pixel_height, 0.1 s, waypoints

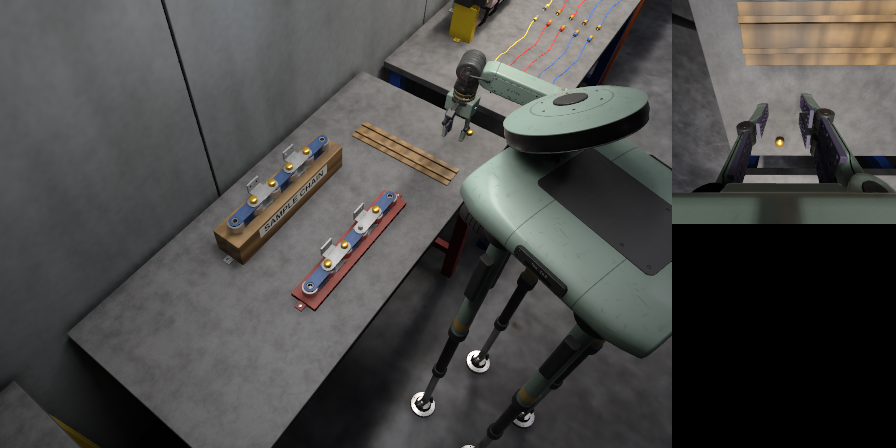R 364 1168 1178, 0 100 -1, -80 0 61, 40. Base. Camera 1259, 0 81 58, 100 0 0

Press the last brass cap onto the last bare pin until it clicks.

R468121075501500499500 B500500500
